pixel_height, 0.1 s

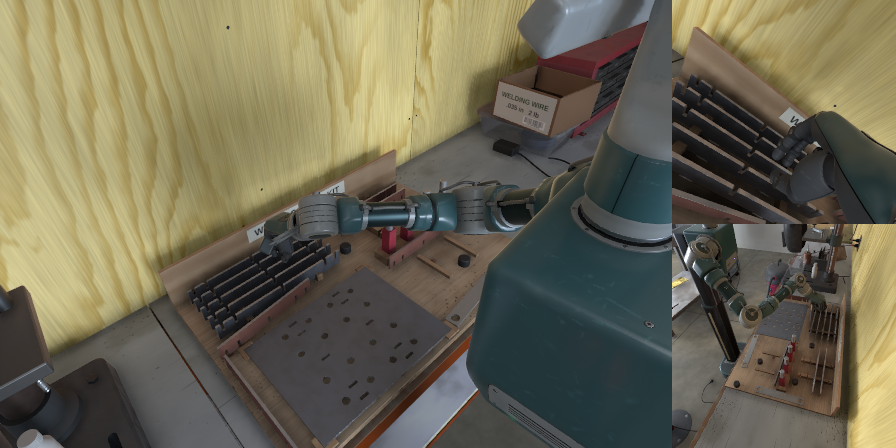R -163 617 683, -12 98 14, -65 -19 74, 11, tips 15 34 124, 23 60 125, 6 60 125, -10 40 66, -21 39 59. Base. Camera 749, -4 62 79, 100 6 0

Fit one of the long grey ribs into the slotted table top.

R270261110501500502501t500500500i500500500m500500500r500500500l500500500 B500500500
